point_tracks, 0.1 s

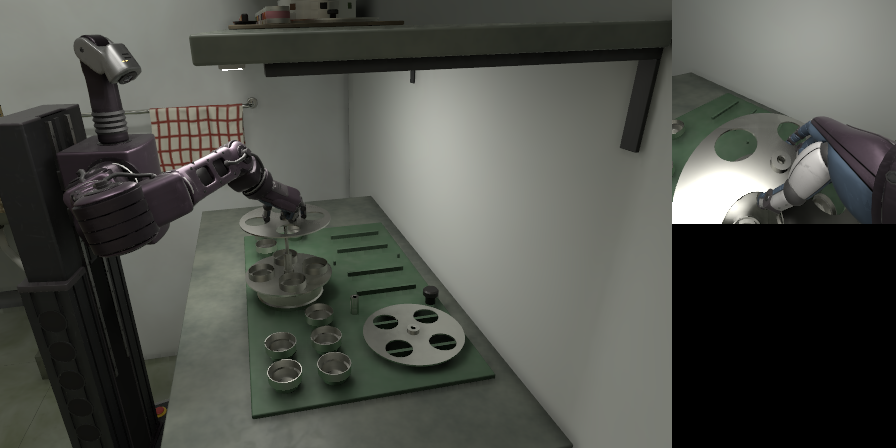R -107 -9 993, -5 70 72, 98 -10 17, 43, tips 12 1 104, 12 75 106, 6 37 52, -9 36 47, -19 35 43. Base. Camera 1424, -3 -92 -39
0: (283.3, 175.5, 0.907)
1: (270.3, 220.1, 0.988)
2: (299.6, 217.2, 0.998)
3: (0.012, 0.001, 0.104)
4: (0.012, 0.075, 0.106)
5: (0.006, 0.037, 0.052)
6: (-0.009, 0.036, 0.047)
7: (-0.019, 0.035, 0.043)
base: (0.000, 0.000, 0.000)

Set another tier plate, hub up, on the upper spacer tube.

0: (283.4, 177.3, 0.908)
1: (273.9, 221.3, 0.990)
2: (296.1, 219.1, 0.998)
3: (0.013, 0.013, 0.105)
4: (0.013, 0.064, 0.106)
5: (0.005, 0.037, 0.052)
6: (-0.009, 0.036, 0.046)
7: (-0.018, 0.035, 0.043)
